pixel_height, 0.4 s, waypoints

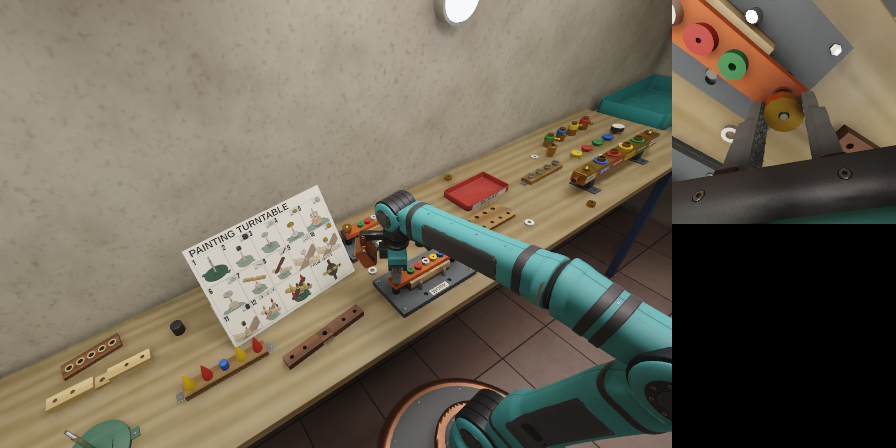R 90 745 661, 0 100 0, -8 0 -100, 31. Base. Camera 840, -7 64 77, 99 11 0

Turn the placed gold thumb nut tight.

R395273095500616500469 B500500500
